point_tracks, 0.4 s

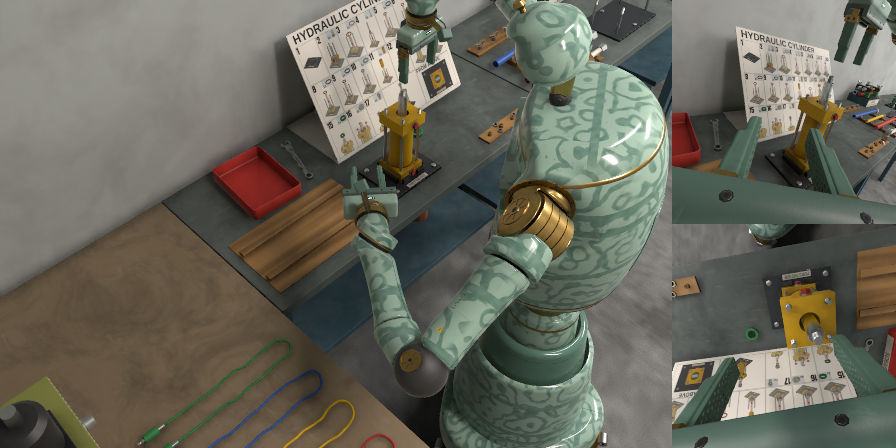R 192 -367 1645, 3 67 74, -68 56 -48, 92. L 67 -111 1515, -4 -71 70, 100 -5 0, 44. Base. Camera 1271, -4 -68 -73
0: (419.4, 21.9, 1.556)
1: (431.1, 56.5, 1.672)
2: (401.4, 77.9, 1.618)
10: (369.8, 210.4, 1.430)
11: (380.5, 171.1, 1.515)
12: (351.1, 172.6, 1.515)
base: (0.000, 0.000, 0.000)

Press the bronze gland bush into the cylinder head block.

0: (419.7, 21.8, 1.557)
1: (431.2, 56.4, 1.672)
2: (401.6, 77.7, 1.619)
10: (369.9, 210.1, 1.431)
11: (380.5, 170.9, 1.515)
12: (351.2, 172.5, 1.515)
base: (-0.042, -0.074, 0.088)
